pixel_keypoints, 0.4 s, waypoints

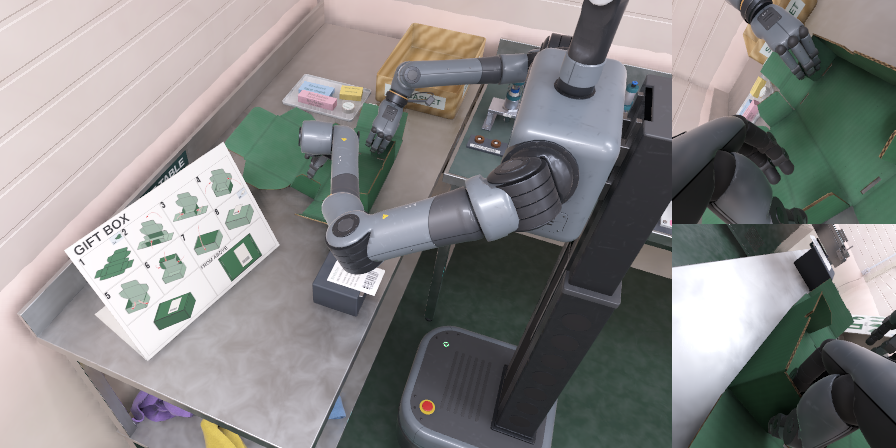R 125 -223 1637, -28 56 78, -35 70 -63, 0, tips 17 38 123, 24 53 125, 6 53 123, -13 49 121. L -55 -149 1471, -30 57 77, -33 69 -64, 36, tips 17 -21 123, 26 -72 125, 6 -73 125, -15 -74 121. Base. Camera 1099, 0 -67 -74

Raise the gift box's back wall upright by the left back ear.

R556341500542381500540388500t500508498i500495498m500499500r500498498 L491367501473425499482403502t500500500i500500500m500500500r500500500 B500500500
